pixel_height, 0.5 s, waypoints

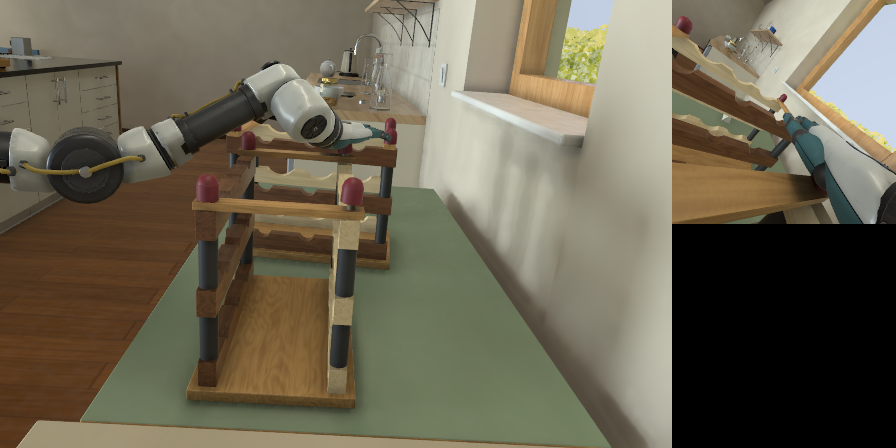R 35 228 981, 24 89 40, 44 -46 77, 30, tips 56 103 75, 27 144 97, 4 153 102, -18 145 98, -40 122 85. Base. Camera 455, 2 32 95, 100 -7 0

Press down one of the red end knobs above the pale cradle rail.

R344188194504499503499t501500500i500499500m500499501r500500500 B500500500
